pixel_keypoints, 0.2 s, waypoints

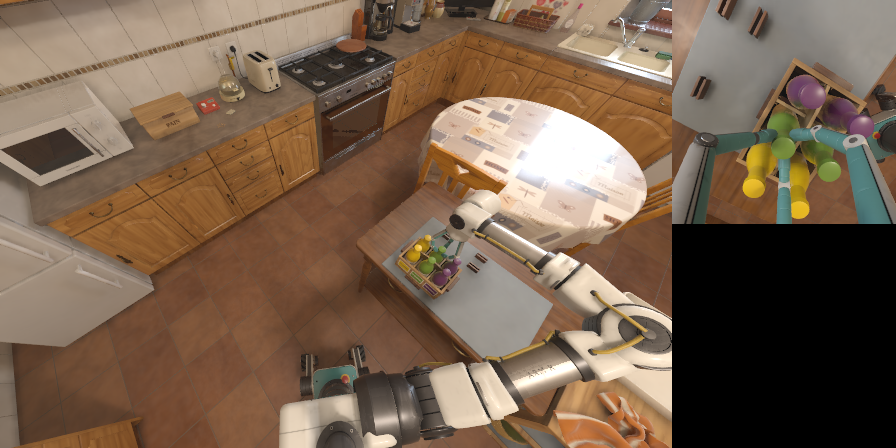R 420 107 891, 1 54 84, -74 56 -36, 19, tips 0 -16 198, 13 7 198, -15 9 199. Base. Camera 981, -1 -54 -84

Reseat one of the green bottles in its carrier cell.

R621509472609531472605536478t500522492i473484487m529481486 B500500500
